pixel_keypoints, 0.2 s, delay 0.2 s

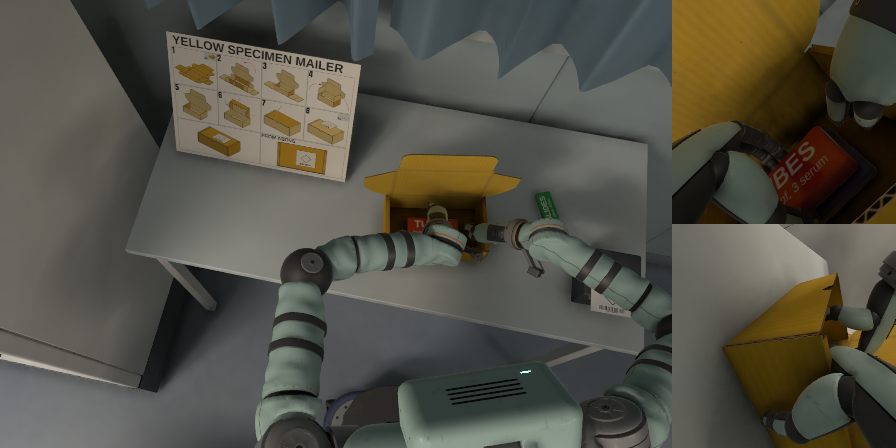R 329 14 1328, 2 -13 99, -100 -8 1, 5, tips 13 30 104, 18 47 105, 4 48 103. L 223 12 1318, 0 34 94, -2 94 -34, 50, tips 13 -8 105, 18 -70 105, 3 -70 105. Base. Camera 2070, 0 -35 -94

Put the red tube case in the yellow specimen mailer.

R654520501645508501637507501t502504499i500499500m500499500 L608465467599517470599477469t500501500i500500500m500500500 B500500500
